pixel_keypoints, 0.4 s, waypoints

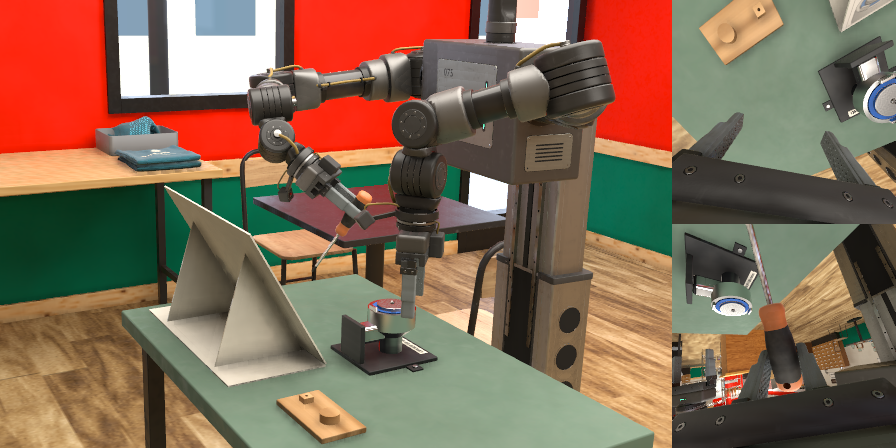R 40 -29 1708, 76 65 -7, 29 -23 93, 33. L 125 122 1416, -2 97 26, 22 -25 94, 100. Base. Camera 642, 2 -97 -25

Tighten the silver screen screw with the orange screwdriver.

R501429483540465452547462432 L580504497579594497574630495 B500500500
